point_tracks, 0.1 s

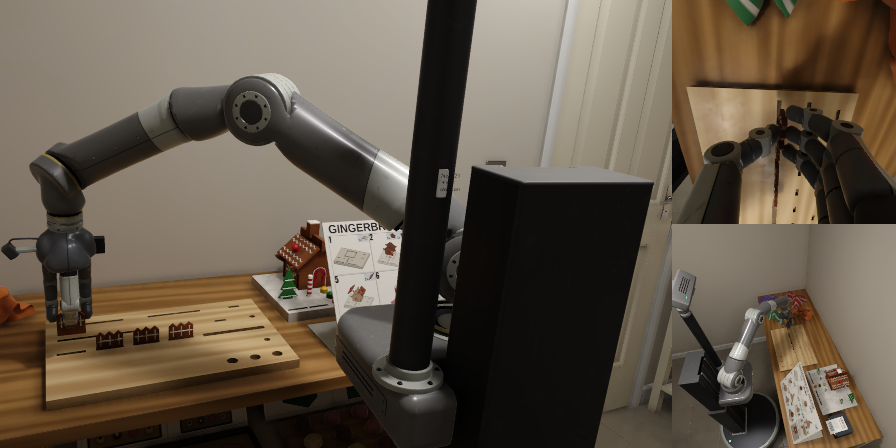R -508 168 1096, -12 93 35, -43 -36 83, 4, tips 0 -16 176, 30 11 178, 0 11 178, -30 8 178. Base. Camera 594, 7 -96 -26
0: (66.0, 253.7, 1.055)
1: (69.2, 314.0, 1.087)
2: (68.6, 308.0, 1.106)
3: (0.000, -0.016, 0.176)
4: (0.030, 0.011, 0.178)
5: (0.000, 0.011, 0.178)
6: (-0.030, 0.008, 0.178)
base: (0.000, 0.000, 0.000)

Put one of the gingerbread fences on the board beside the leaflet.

0: (78.8, 242.4, 1.067)
1: (81.7, 302.0, 1.100)
2: (81.0, 297.1, 1.117)
3: (0.000, -0.012, 0.175)
4: (0.030, 0.010, 0.177)
5: (0.000, 0.008, 0.178)
6: (-0.030, 0.007, 0.177)
